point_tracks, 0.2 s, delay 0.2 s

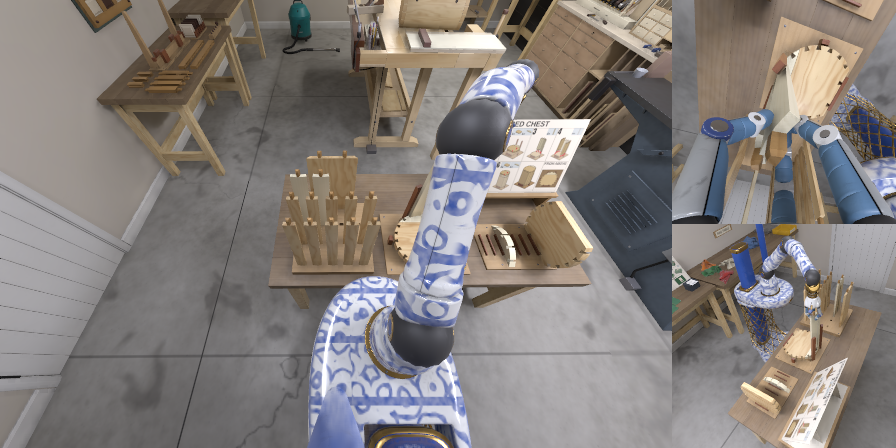R 402 -194 717, -1 51 86, -21 84 -50, 6, tips 0 -21 147, 4 3 147, -7 4 146. Base. Head 0 58. Camera 861, 0 -53 -85
0: (482.3, 129.6, 0.614)
1: (460.5, 159.4, 0.723)
2: (461.1, 165.1, 0.710)
3: (0.000, -0.021, 0.147)
4: (0.004, 0.003, 0.147)
5: (-0.007, 0.004, 0.146)
base: (0.000, 0.000, 0.000)
head: (0.001, 1.013)

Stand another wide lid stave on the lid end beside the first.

0: (481.8, 130.1, 0.615)
1: (460.1, 159.4, 0.726)
2: (460.8, 165.9, 0.711)
3: (0.000, -0.004, 0.139)
4: (-0.017, -0.009, 0.131)
5: (0.013, -0.007, 0.132)
